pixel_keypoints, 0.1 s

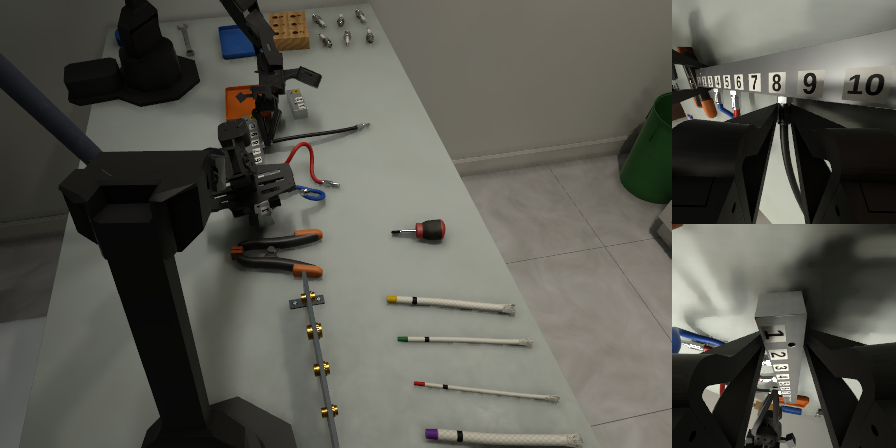R -134 -33 883, 8 25 96, -97 26 2, 30. L -137 -172 993, 4 98 18, -1 -18 98, 10. Camera 672, 0 -65 -76

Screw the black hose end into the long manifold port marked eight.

R408439500438467500414476500 L429283503435374507432373492
